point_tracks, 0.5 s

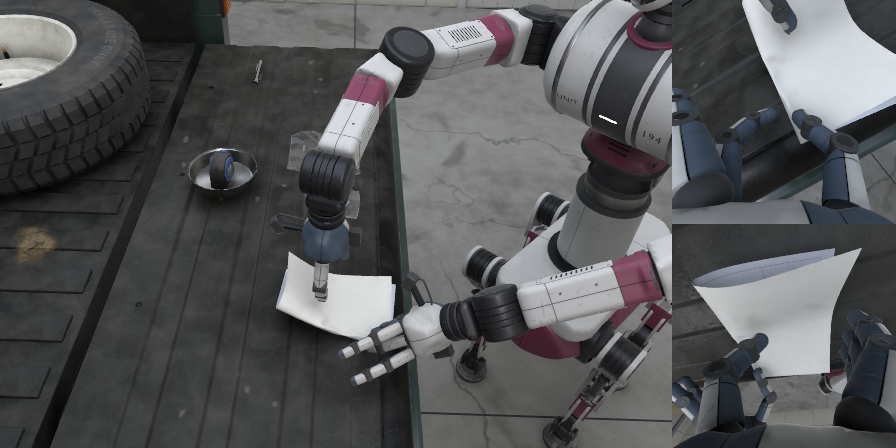R -19 101 1103, -3 75 66, 17 -65 74, 86, tips 0 -28 146, 23 76 143, 0 76 144, -23 76 143. L 65 193 1061, -77 27 59, 50 -33 80, 17, tips 0 18 145, 23 -101 131, 0 -17 146, -23 -103 129. Camera 882, 2 -73 -68
0: (325.3, 230.0, 1.023)
1: (318.5, 302.7, 1.063)
2: (329.5, 259.5, 1.142)
3: (0.000, -0.028, 0.146)
4: (0.023, 0.076, 0.143)
5: (0.000, 0.076, 0.144)
6: (-0.023, 0.076, 0.143)
10: (433.7, 324.7, 0.991)
11: (377.9, 331.6, 1.076)
12: (368.0, 342.0, 1.046)
13: (0.000, 0.018, 0.145)
14: (0.023, -0.101, 0.131)
15: (0.000, -0.017, 0.146)
16: (-0.023, -0.103, 0.129)

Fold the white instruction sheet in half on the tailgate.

0: (318.4, 210.4, 1.004)
1: (306.4, 297.7, 0.988)
2: (321.2, 255.9, 1.120)
3: (0.000, -0.075, 0.145)
4: (0.023, 0.074, 0.147)
5: (0.000, 0.074, 0.147)
6: (-0.023, 0.074, 0.147)
10: (433.5, 325.5, 0.993)
11: (378.5, 332.1, 1.080)
12: (367.7, 343.4, 1.047)
13: (0.000, 0.022, 0.147)
14: (0.023, -0.103, 0.128)
16: (-0.023, -0.102, 0.129)
